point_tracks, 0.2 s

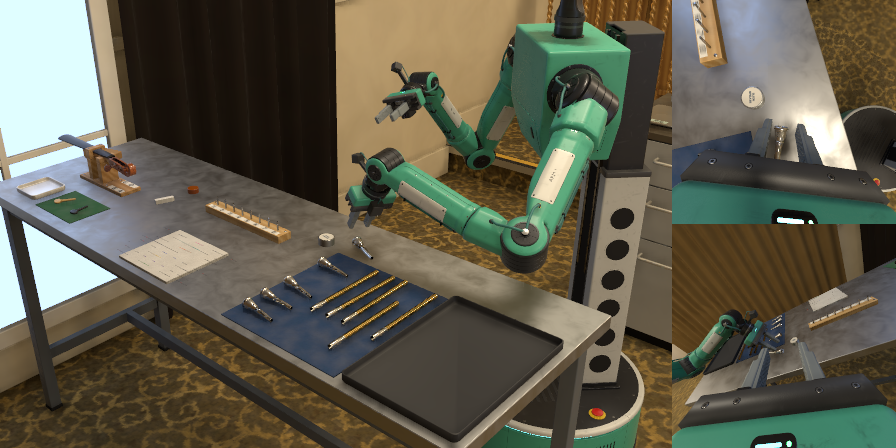R 140 -294 2167, -56 56 -61, -73 3 69, 43. L 59 -5 1975, -27 62 73, 91 -10 41, 35. Camera 1782, -2 -90 -44
0: (407.3, 96.8, 2.241)
1: (394.3, 115.3, 2.145)
2: (376.8, 118.0, 2.188)
10: (372.9, 190.0, 1.887)
11: (368.1, 220.1, 1.987)
12: (348.7, 222.1, 1.964)

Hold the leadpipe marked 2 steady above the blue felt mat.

0: (407.3, 96.8, 2.241)
1: (394.4, 115.3, 2.145)
2: (376.9, 118.0, 2.188)
10: (374.8, 186.7, 1.858)
11: (367.3, 217.7, 1.956)
12: (349.1, 221.3, 1.927)
